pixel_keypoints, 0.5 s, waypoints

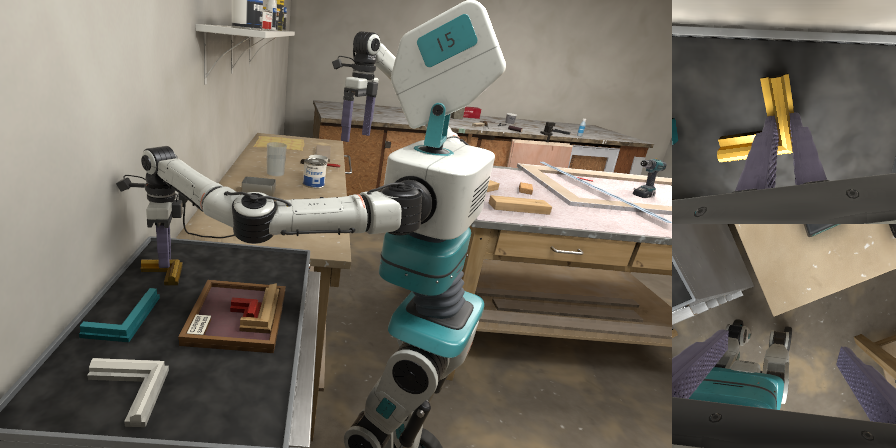R 62 -274 1379, -10 92 39, 50 -29 82, 128. L -430 91 1134, -10 92 39, -19 -40 90, 15. Base. Camera 592, 10 -92 -39

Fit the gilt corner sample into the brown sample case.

L326457482329522477327528488 B500500500
